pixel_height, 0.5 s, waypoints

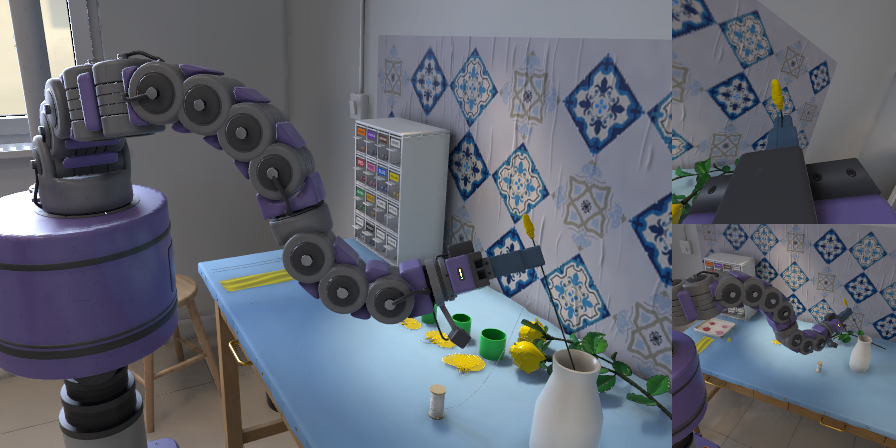R 284 309 768, 96 -29 -4, -18 -45 -87, 1. Base. Camera 601, 0 32 95, 100 0 0

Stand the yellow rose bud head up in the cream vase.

R565302250540500519499 B500500500
